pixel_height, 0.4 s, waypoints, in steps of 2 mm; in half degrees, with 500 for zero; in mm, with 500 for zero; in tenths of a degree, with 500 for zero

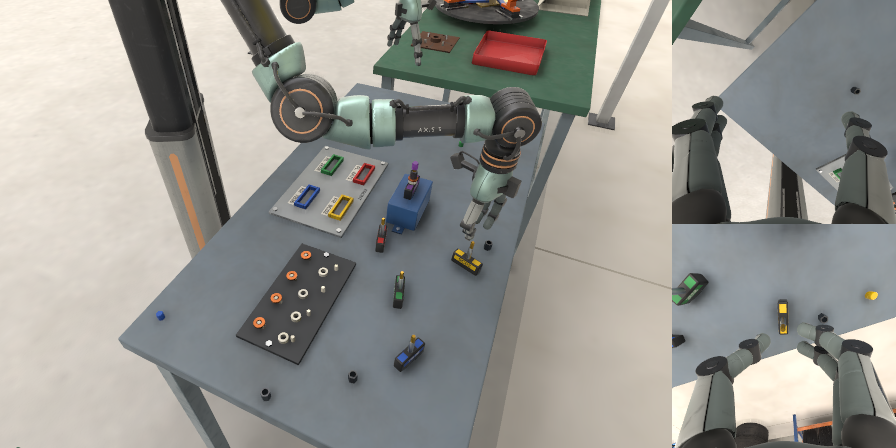R 266 577 578, 0 100 0, 69 0 73, 29, tips 0 -24 146, 12 22 146, -12 22 146. L 201 518 1250, 0 100 0, 38 0 -92, 126, tips 0 75 145, 12 -74 147, -12 -74 147. Base. Camera 1512, 0 70 71, 100 0 0

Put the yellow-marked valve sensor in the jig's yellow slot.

R476228466499505499501t500500500i500501500m500501500 L404049497 B500500500
